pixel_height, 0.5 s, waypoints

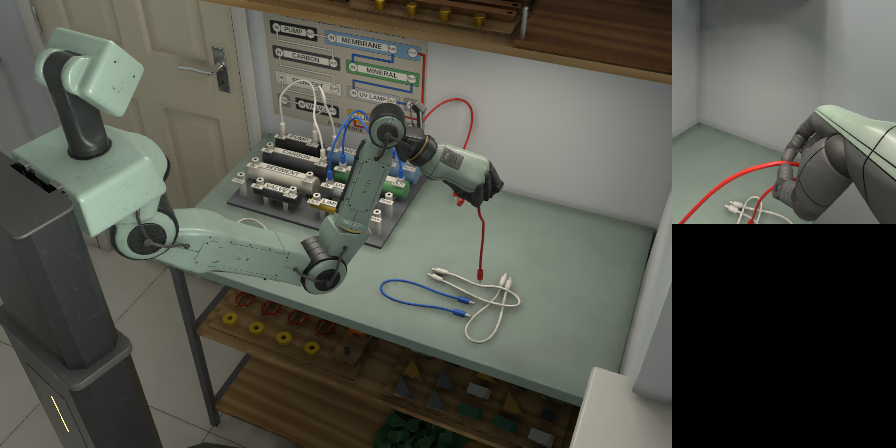R 253 948 1187, 33 92 20, 85 -19 -49, 0, tips 22 48 127, 25 66 129, 8 54 76, -13 51 68. Base. Camera 1249, -3 65 76, 100 4 0

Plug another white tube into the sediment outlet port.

R482199297459495506500t504522486i505480486m500500500r500500500 B500500500
